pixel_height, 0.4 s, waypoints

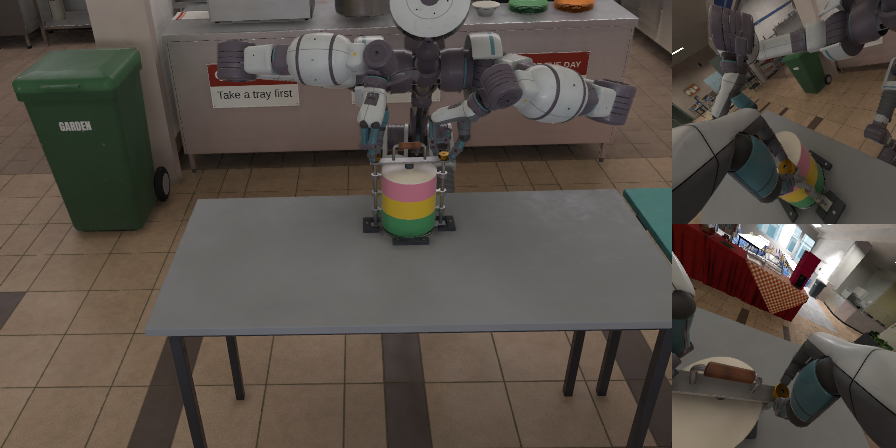R 72 768 1596, -1 100 -5, -37 -5 -93, 10, tips 21 36 152, 24 80 154, 9 53 86. L 257 769 1589, -9 99 6, 89 11 -43, 11, tips 22 -37 152, 23 -80 155, 9 -56 78. Camera 1001, -2 53 85, 100 4 0

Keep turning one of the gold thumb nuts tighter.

R374152234502556500490t502515496i502485495m500500495 L443151233500500500489t500487496i502514496m500500500
